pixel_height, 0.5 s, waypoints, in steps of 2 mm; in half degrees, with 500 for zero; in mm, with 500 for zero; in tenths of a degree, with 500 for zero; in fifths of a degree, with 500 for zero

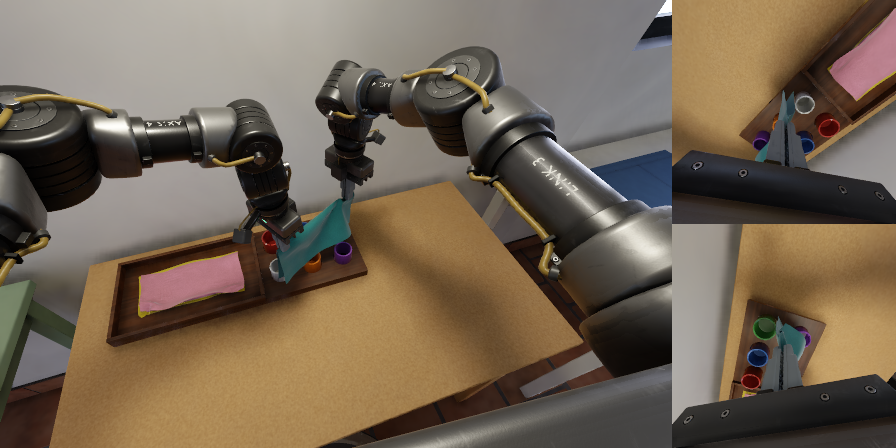R 29 549 561, -1 100 -1, 75 0 -66, 2. L -116 545 399, 3 100 3, -75 1 66, 2. Base. Head -12 50. Camera 1545, 0 77 64, 100 0 0

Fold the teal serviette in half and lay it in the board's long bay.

R347192498500500500499 L282243500500500500498 B500500645
